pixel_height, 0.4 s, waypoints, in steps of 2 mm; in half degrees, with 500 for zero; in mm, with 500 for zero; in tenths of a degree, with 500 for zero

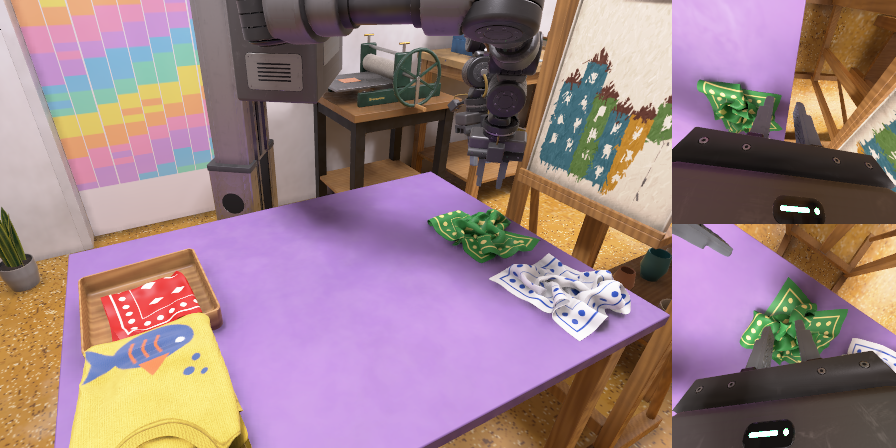R 348 414 867, 8 98 17, 94 -1 -35, 31. L 363 413 989, 13 97 -20, 95 -6 31, 28. Base. Camera 1335, 0 52 85, 100 0 0

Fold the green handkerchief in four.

R516195454504474501501 L483170454497449502503 B500500500
